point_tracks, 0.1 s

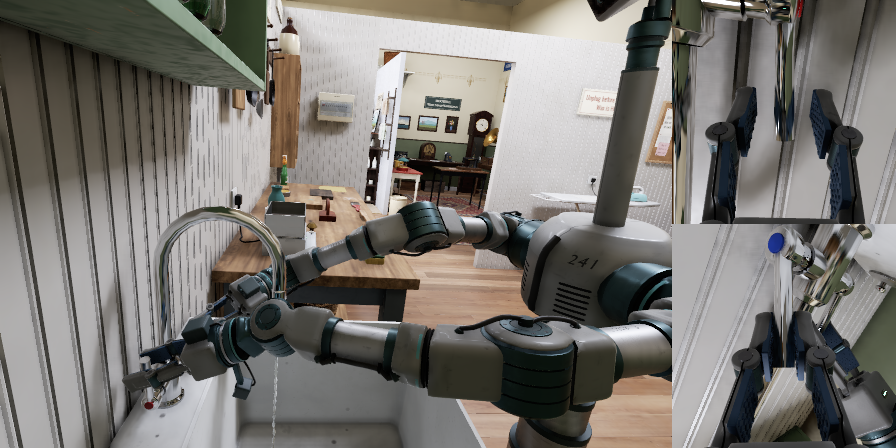R -261 197 677, -67 39 -63, 69 64 -34, 13. L -289 218 532, -94 31 10, 3 36 -93, 40. Base. Camera 1352, 8 -96 -27
0: (250.7, 293.2, 0.753)
1: (194.7, 319.0, 0.683)
2: (204.1, 331.5, 0.671)
10: (216.1, 345.1, 0.520)
11: (133.7, 382.9, 0.504)
12: (152.8, 353.2, 0.560)
base: (0.000, 0.000, 0.000)

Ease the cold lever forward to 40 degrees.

0: (251.8, 292.9, 0.753)
1: (192.1, 313.7, 0.688)
2: (209.4, 336.7, 0.668)
10: (213.8, 345.5, 0.520)
11: (137.1, 374.5, 0.519)
12: (145.8, 361.2, 0.544)
